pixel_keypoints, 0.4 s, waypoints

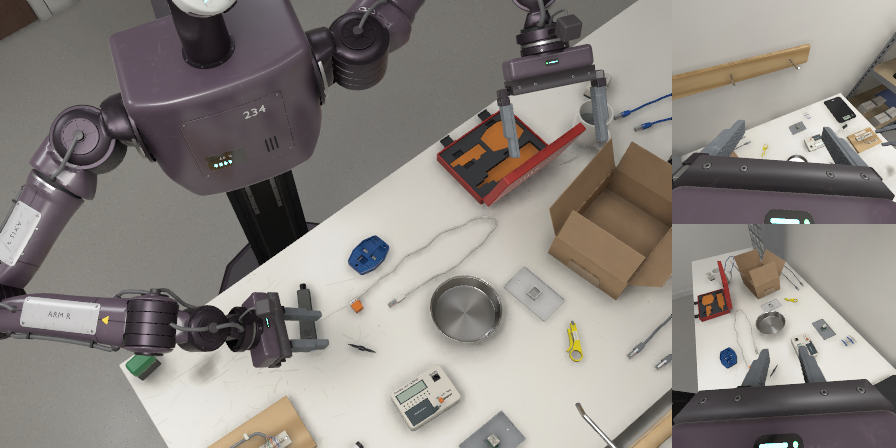R -32 176 1132, 81 10 57, 25 84 -49, 41. L 307 -115 941, 20 96 18, -98 19 5, 110. Base. Camera 2151, -9 -46 -88

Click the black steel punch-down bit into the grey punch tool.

R432640590489642576489675586 L713236489677382489772354489 B500500500
